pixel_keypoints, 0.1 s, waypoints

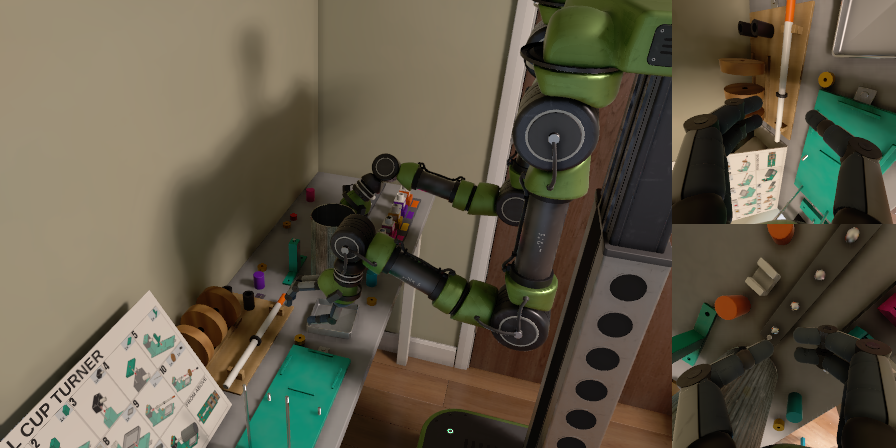R 32 37 1624, -18 79 58, 90 -11 43, 19, tips 0 -19 130, 12 17 131, -12 17 131. L -73 185 1254, -69 48 55, 66 72 20, 47, tips 0 33 145, 12 -31 147, -12 -31 147. Base. Camera 1751, 2 -85 -53

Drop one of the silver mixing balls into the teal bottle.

R513466500498521496514521495t500500500i500500500m500500500 L504589500477641501454608500t500500500i500499500m500499500 B500500500
